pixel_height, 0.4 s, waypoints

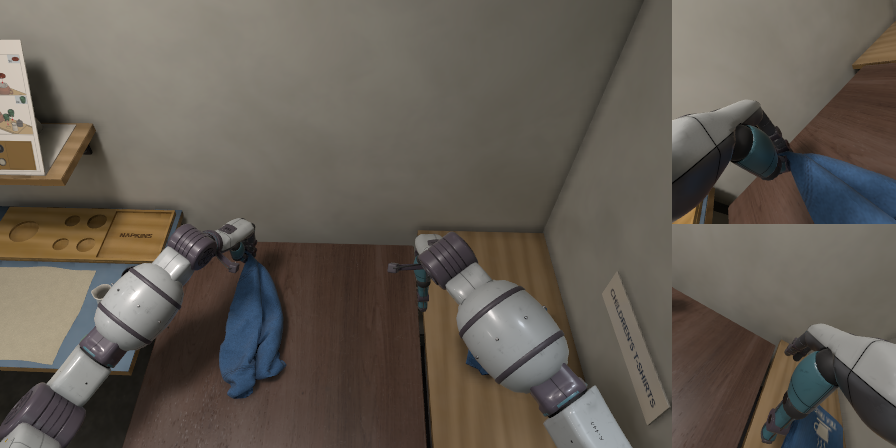R 181 981 689, 0 100 0, 11 0 99, 119, tips 21 -14 152, 30 130 154, 6 130 155. L -262 1098 857, 7 98 17, -40 18 -90, 0, tips 21 -46 154, 31 -64 155, 6 -60 154. Base. Camera 1218, -2 75 66, 100 2 0

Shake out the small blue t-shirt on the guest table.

R422277237 L249258089497500501500t504464485i497526488m501510495
